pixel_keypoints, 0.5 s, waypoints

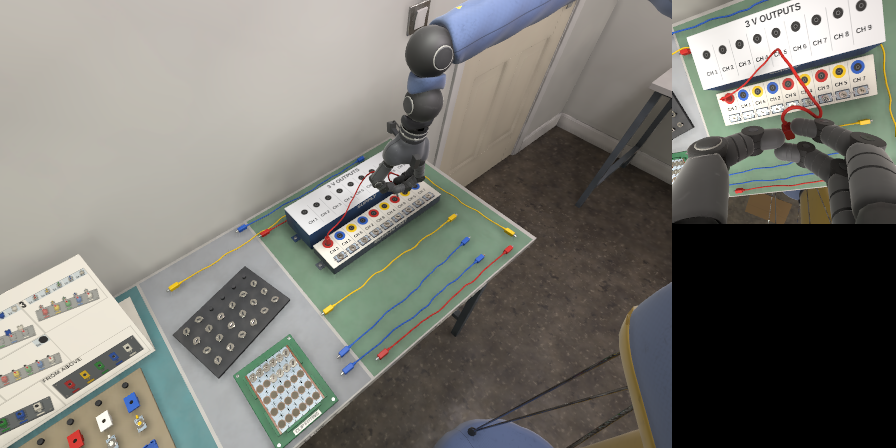R 147 -92 964, -10 57 81, 93 -24 29, 0, tips 0 -11 159, 15 17 163, -15 0 157. Base. Camera 921, -4 -61 -79

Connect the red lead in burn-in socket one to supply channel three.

R536418539508438542514435545t500520485i500475486m500491494 B500500500
